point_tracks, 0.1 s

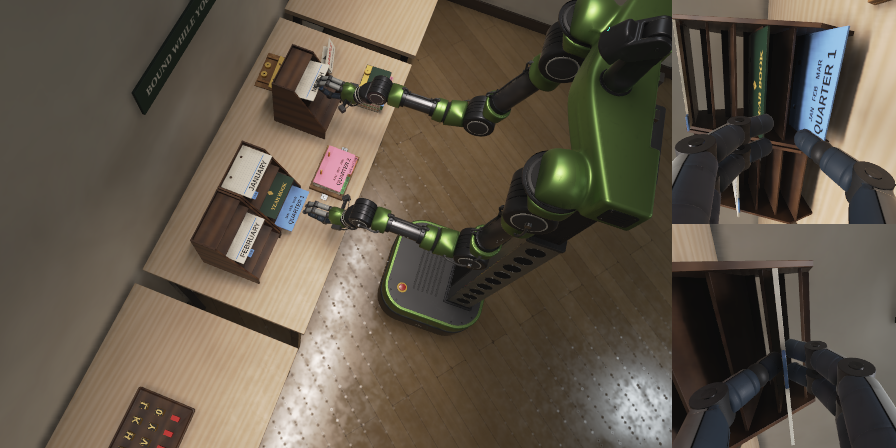R -59 -495 1798, -93 -32 15, -2 -38 -93, 0, tips 0 -8 145, 12 8 147, -12 8 147. L -88 -41 1704, -87 -19 46, 33 47 82, 18, tips 0 18 145, 12 -17 146, -12 -17 146. Base. Camera 1723, 7 -35 -94
0: (350.1, 93.6, 1.779)
1: (318.7, 85.9, 1.807)
2: (318.4, 82.4, 1.789)
3: (0.000, -0.008, 0.145)
4: (0.012, 0.008, 0.147)
5: (-0.012, 0.008, 0.147)
10: (340.2, 217.3, 1.649)
11: (311.2, 213.6, 1.719)
12: (307.0, 208.1, 1.688)
13: (0.000, 0.018, 0.145)
14: (0.012, -0.017, 0.146)
15: (-0.012, -0.017, 0.146)
base: (0.000, 0.000, 0.000)

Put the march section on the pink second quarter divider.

0: (366.0, 101.6, 1.783)
1: (334.2, 91.9, 1.800)
2: (334.5, 88.5, 1.781)
3: (0.000, 0.015, 0.132)
4: (0.012, -0.010, 0.138)
5: (-0.012, -0.009, 0.138)
10: (326.7, 230.4, 1.616)
11: (297.5, 226.4, 1.685)
12: (293.0, 221.0, 1.654)
